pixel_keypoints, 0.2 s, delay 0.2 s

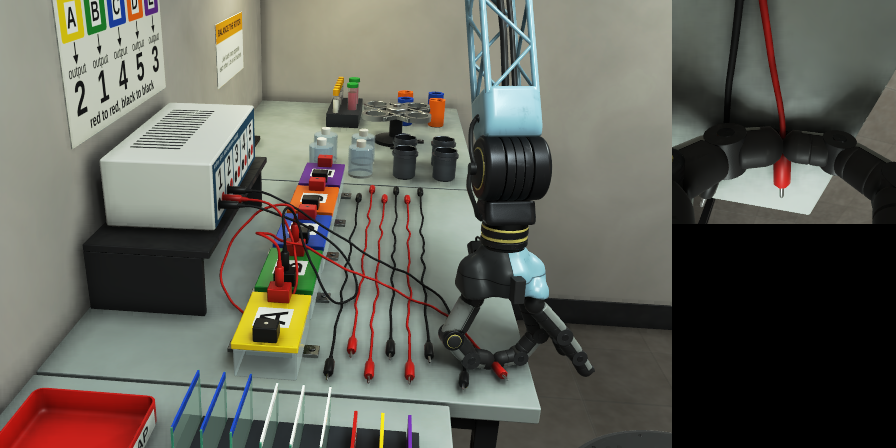R 216 195 952, -1 95 30, 99 -3 13, 0, tips 0 -13 156, 30 116 163, 0 9 157, -30 117 163. Base. Camera 550, 2 -92 -39

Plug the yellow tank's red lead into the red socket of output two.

R662590501648710501662709501t500513493i500510492m500480488r500508493 B500500500
